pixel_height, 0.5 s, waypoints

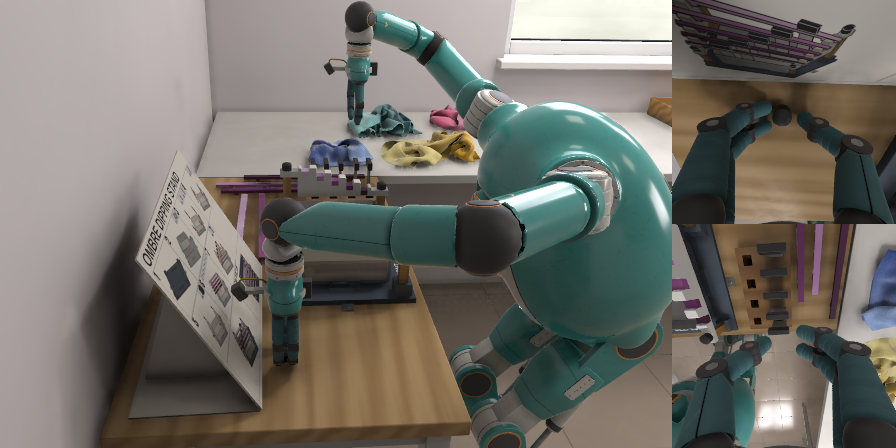R 62 420 1469, 0 100 0, -8 0 100, 27, tips 0 -23 145, 12 21 147, -12 21 147. L -68 629 808, 0 100 0, -9 0 100, 28, tips 0 23 145, 12 -21 147, -12 -21 146. Base. Camera 648, 1 44 90, 100 -3 0

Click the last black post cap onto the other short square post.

R356115228500500500501t500501500i500499500m500500500 L284348019500500500486t500493501i500509500m500507501 B500500500
